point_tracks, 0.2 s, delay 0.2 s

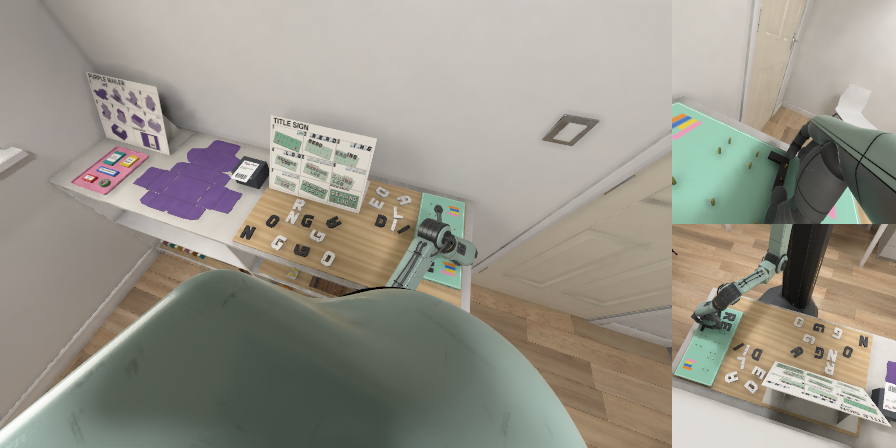R 421 103 828, 11 27 96, 94 28 -19, 30, tips 21 23 131, 22 90 132, 8 54 76, -14 51 67. Base. Head 41 58. Camera 791, 0 -52 -85
0: (463.1, 245.2, 0.713)
1: (441.9, 249.0, 0.833)
2: (455.9, 253.0, 0.823)
3: (0.021, 0.023, 0.131)
4: (0.022, 0.090, 0.132)
5: (0.008, 0.054, 0.076)
6: (-0.014, 0.051, 0.067)
base: (0.000, 0.000, 0.000)
head: (0.708, 1.018)

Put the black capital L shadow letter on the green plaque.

0: (462.9, 245.2, 0.714)
1: (442.2, 249.1, 0.833)
2: (455.3, 252.9, 0.824)
3: (0.021, 0.024, 0.131)
4: (0.022, 0.089, 0.132)
